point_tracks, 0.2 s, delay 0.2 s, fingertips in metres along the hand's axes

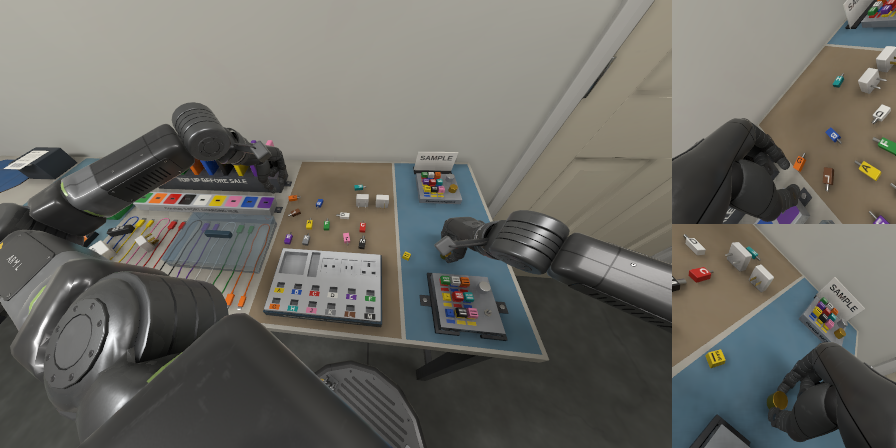R 266 68 536, 7 63 78, -4 -78 63, 8, tips 15 31 125, 15 63 126, 6 45 66, -10 41 59, -22 40 54. L -154 -103 581, 7 63 78, -43 72 -54, 10, tips 15 -29 124, 15 -65 125, 7 -43 74, -10 -40 66, -21 -39 60. Base. Head 37 46. Camera 499, -7 -63 -78
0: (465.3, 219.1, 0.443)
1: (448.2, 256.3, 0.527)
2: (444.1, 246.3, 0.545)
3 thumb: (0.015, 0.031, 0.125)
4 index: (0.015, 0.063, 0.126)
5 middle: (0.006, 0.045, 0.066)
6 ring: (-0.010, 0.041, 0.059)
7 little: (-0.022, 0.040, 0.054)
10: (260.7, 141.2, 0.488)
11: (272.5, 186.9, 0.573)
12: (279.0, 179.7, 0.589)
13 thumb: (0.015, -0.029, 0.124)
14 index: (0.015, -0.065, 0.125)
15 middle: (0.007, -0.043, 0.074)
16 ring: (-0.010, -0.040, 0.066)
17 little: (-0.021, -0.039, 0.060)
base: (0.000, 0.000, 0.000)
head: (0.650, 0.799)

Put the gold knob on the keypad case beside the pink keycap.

0: (496.9, 228.0, 0.373)
1: (470.4, 267.5, 0.460)
2: (467.1, 259.0, 0.473)
3 thumb: (0.015, 0.040, 0.123)
4 index: (0.016, 0.055, 0.124)
7 little: (-0.021, 0.040, 0.055)
10: (260.7, 141.2, 0.488)
11: (272.5, 186.8, 0.573)
12: (279.1, 179.7, 0.590)
14 index: (0.015, -0.064, 0.125)
15 middle: (0.007, -0.044, 0.073)
17 little: (-0.022, -0.039, 0.060)
